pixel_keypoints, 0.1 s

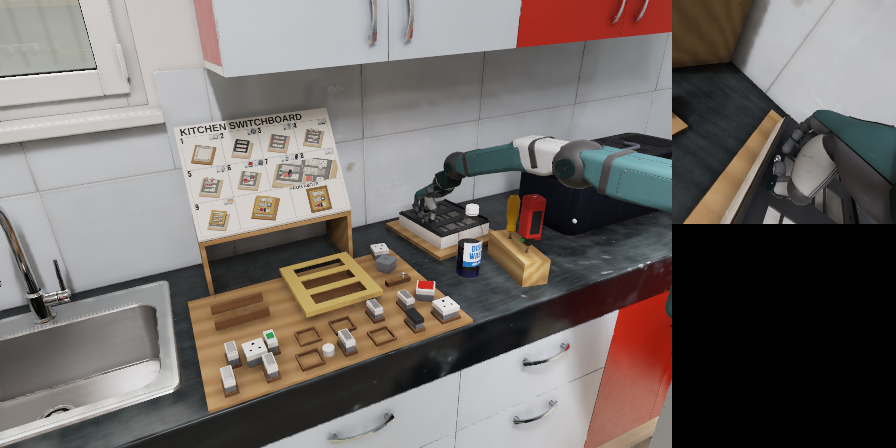R 276 -10 1381, 2 91 41, -43 -36 83, 8, tips 17 29 107, 18 61 108, 6 44 70. Base. Camera 652, -6 -91 -42

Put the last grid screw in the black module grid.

R589439499588494502585491496t500501500i500502500m500500502 B500500500
